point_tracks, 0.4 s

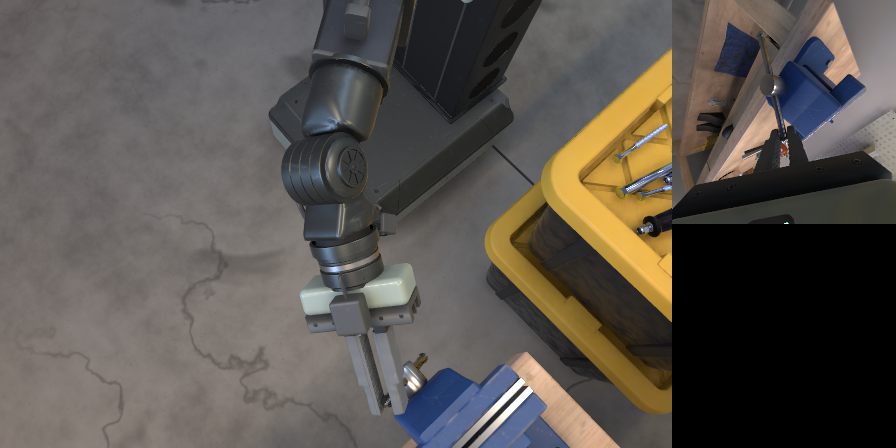R 55 188 631, 26 94 24, 91 -16 -37, 14. Camera 1773, 0 -29 -96
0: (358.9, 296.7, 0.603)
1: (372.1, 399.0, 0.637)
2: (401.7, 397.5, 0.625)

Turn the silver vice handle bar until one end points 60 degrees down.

0: (359.9, 297.6, 0.602)
1: (367.3, 400.3, 0.639)
2: (408.5, 398.2, 0.622)
